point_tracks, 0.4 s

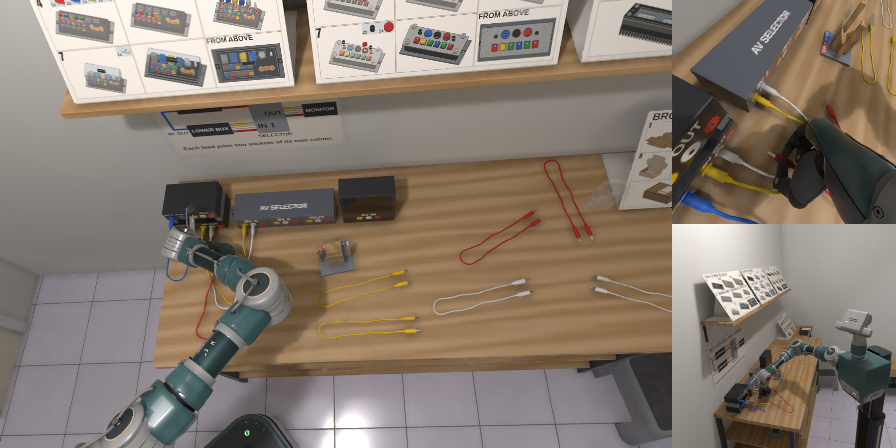R -355 89 1370, -31 19 93, 95 11 29, 1, tips 18 35 106, 19 56 108, 6 46 63, -10 43 56, -22 42 51. Base. Camera 1276, -10 -41 -91
0: (219.3, 247.1, 1.258)
1: (212.6, 252.3, 1.367)
2: (219.9, 253.0, 1.373)
3: (0.018, 0.035, 0.106)
4: (0.019, 0.056, 0.108)
5: (0.006, 0.046, 0.063)
6: (-0.010, 0.043, 0.056)
7: (-0.022, 0.042, 0.051)
base: (0.000, 0.000, 0.000)

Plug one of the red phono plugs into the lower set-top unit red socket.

0: (230.3, 253.6, 1.236)
1: (224.6, 261.3, 1.345)
2: (231.5, 260.8, 1.350)
3: (0.019, 0.040, 0.103)
4: (0.020, 0.049, 0.104)
7: (-0.021, 0.041, 0.051)
